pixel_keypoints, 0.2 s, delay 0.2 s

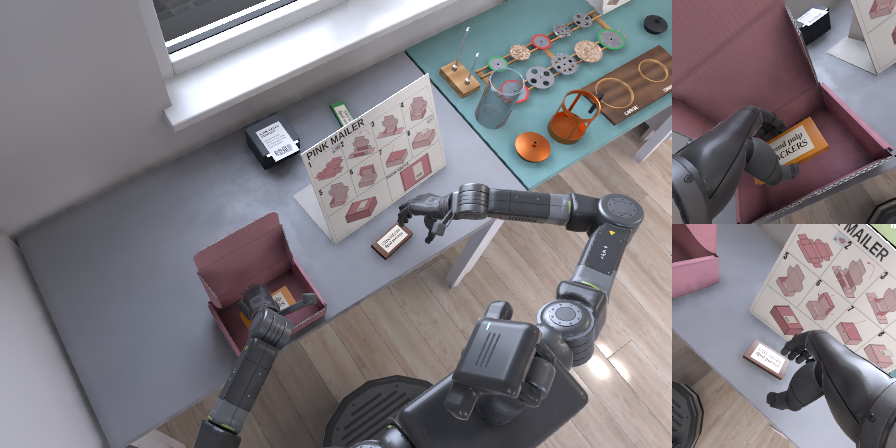R 205 16 1479, -8 60 80, -75 -56 35, 64, tips 15 7 125, 21 87 125, 4 86 125, -13 87 122, -27 88 109. L -159 201 1387, 8 39 92, 53 76 -37, 51, tips 15 -15 124, 21 -80 125, 5 -81 125, -13 -81 122, -27 -76 109. Base. Camera 1428, 5 -44 -89

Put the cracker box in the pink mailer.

R569466512572524515544486514t500492500i500508500m500508500r500508500l500506498 L425611544440643543428615538t502461489i500522496m499512498r500505500l500500500 B500500500
